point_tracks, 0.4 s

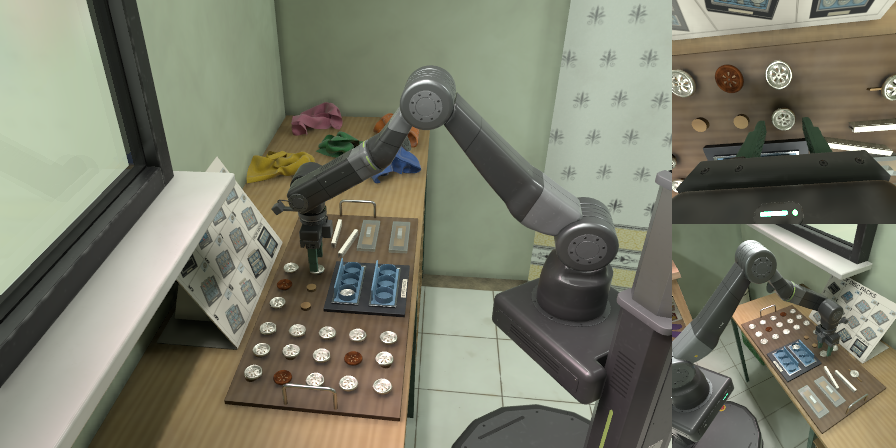R -50 90 1521, 5 84 54, 16 -54 83, 52. Base. Camera 938, -5 -84 -53
0: (311.9, 218.5, 1.456)
1: (312.5, 267.2, 1.491)
2: (317.8, 250.5, 1.550)
base: (0.000, 0.000, 0.000)

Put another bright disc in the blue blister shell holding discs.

0: (312.6, 225.0, 1.465)
1: (313.1, 273.3, 1.500)
2: (318.3, 256.5, 1.560)
